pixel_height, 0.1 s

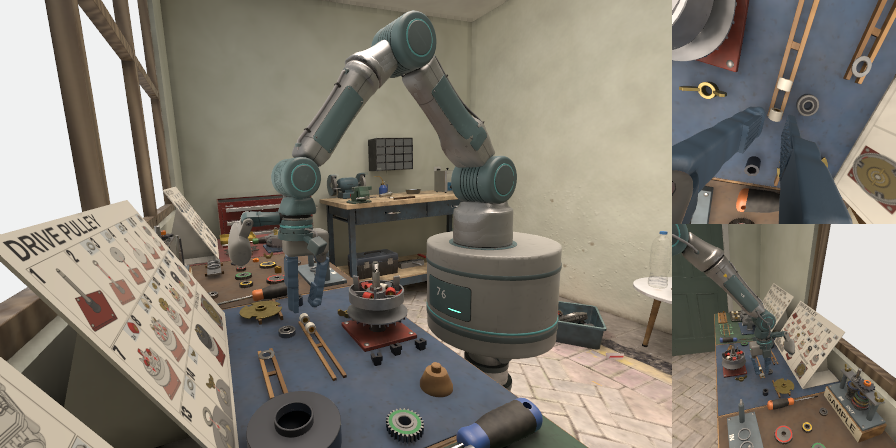R -89 257 607, -5 100 -2, -93 -6 -36, 25. Base. Camera 300, -1 16 99, 100 5 0

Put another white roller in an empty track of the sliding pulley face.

R298313025500500500500 B500500500
